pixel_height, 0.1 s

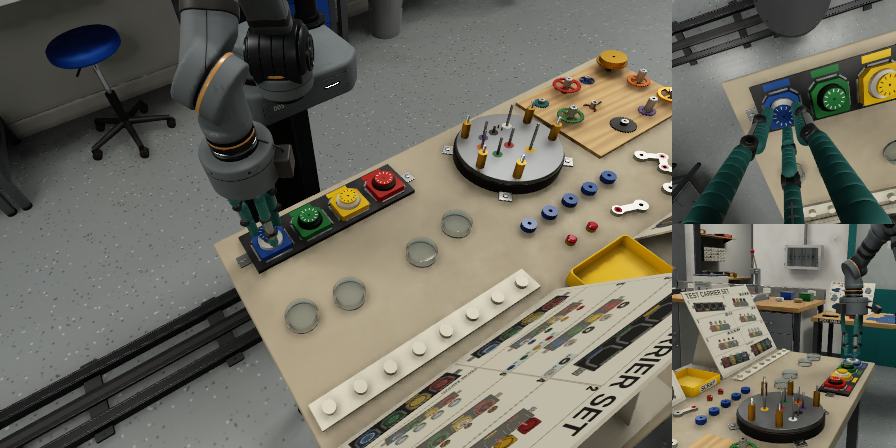R -162 562 461, 0 100 8, 53 -7 85, 32. Base. Camera 616, -6 77 64, 100 8 0

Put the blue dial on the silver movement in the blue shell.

R267229050495499505497 B500500500
